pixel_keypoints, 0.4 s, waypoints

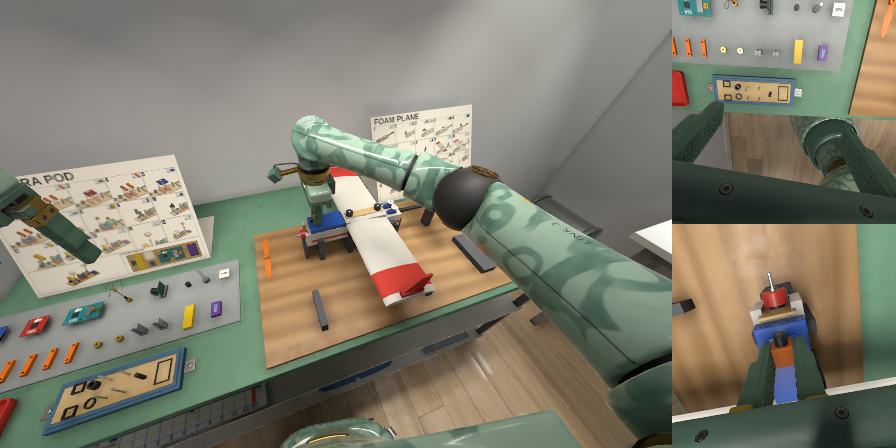R -50 -18 582, -2 69 72, -31 -69 66, 18. L -379 43 282, 0 69 72, 99 -10 10, 110. Base. Head -8 46. Camera 563, 0 -69 -72

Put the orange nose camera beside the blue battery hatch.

R479431505483498498478480509 L104430500 B500500500
